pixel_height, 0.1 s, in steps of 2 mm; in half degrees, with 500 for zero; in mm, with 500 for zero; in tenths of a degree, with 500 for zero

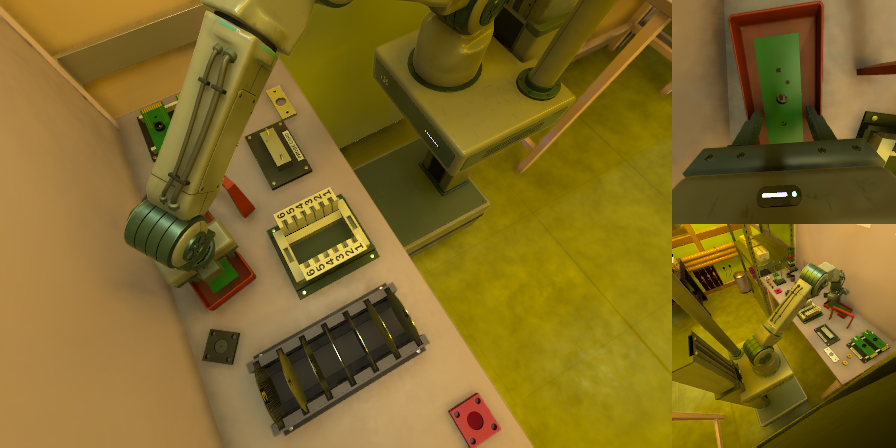R -250 569 153, -17 98 8, 77 8 64, 62. Base. Camera 1440, -3 93 37, 100 4 0

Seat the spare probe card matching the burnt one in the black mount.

R210262438 B500500500
